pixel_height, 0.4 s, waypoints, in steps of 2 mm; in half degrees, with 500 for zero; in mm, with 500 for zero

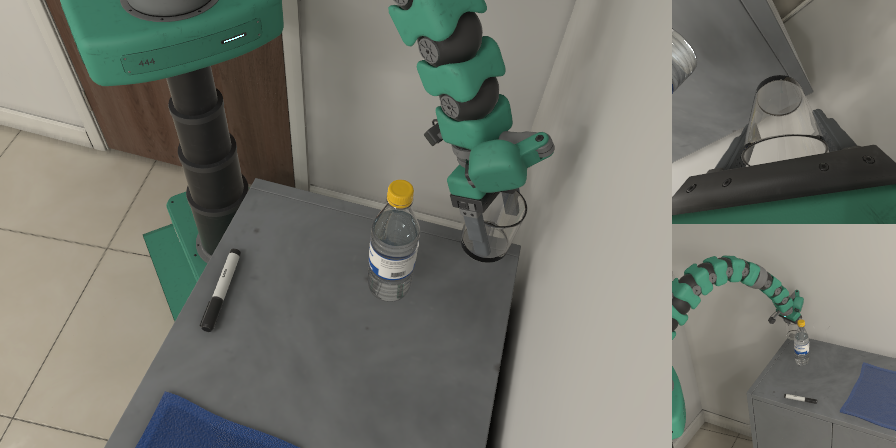R 226 660 506, 32 92 -25, 61 0 79, 79. Camera 1648, 0 79 61, 100 0 0

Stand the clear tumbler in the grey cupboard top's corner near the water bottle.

R498233486500500500492
